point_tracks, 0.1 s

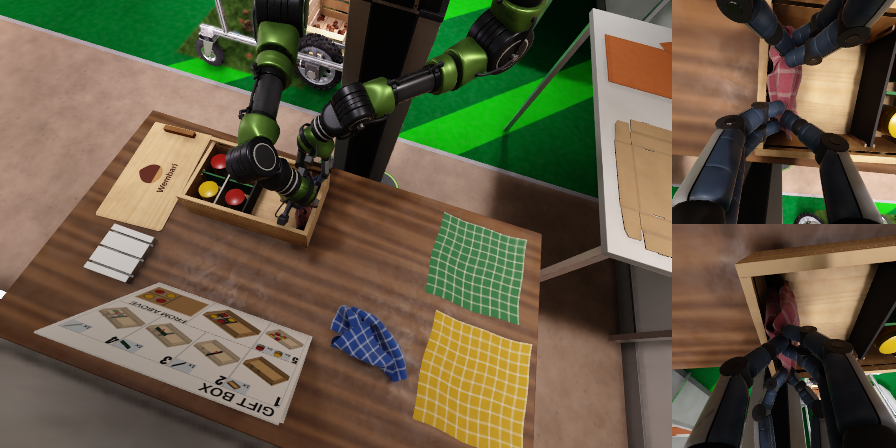R -86 -55 777, 0 18 98, -96 -29 6, 0, tips 0 -4 146, 12 8 147, -12 3 147. L -65 -120 808, -15 64 75, -96 -29 6, 0, tips 0 4 146, 12 -8 148, -12 -9 147. Base. Camera 813, 7 -41 -91
0: (295.1, 187.9, 0.659)
1: (305.0, 202.8, 0.777)
2: (297.6, 200.6, 0.778)
3: (0.000, -0.004, 0.146)
4: (0.012, 0.008, 0.147)
5: (-0.012, 0.003, 0.147)
10: (315.0, 139.3, 0.718)
11: (307.0, 176.7, 0.809)
12: (314.1, 178.8, 0.807)
13: (0.000, 0.004, 0.146)
14: (0.012, -0.008, 0.148)
15: (-0.012, -0.009, 0.147)
base: (0.000, 0.000, 0.000)

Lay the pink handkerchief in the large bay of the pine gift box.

0: (293.8, 189.1, 0.665)
1: (303.8, 203.8, 0.782)
2: (296.4, 201.6, 0.784)
3: (0.000, 0.006, 0.142)
4: (0.012, -0.001, 0.144)
5: (-0.012, -0.001, 0.144)
10: (313.6, 140.9, 0.724)
11: (305.7, 177.8, 0.814)
12: (313.0, 179.9, 0.813)
13: (0.000, -0.006, 0.142)
14: (0.012, 0.001, 0.144)
15: (-0.012, -0.001, 0.144)
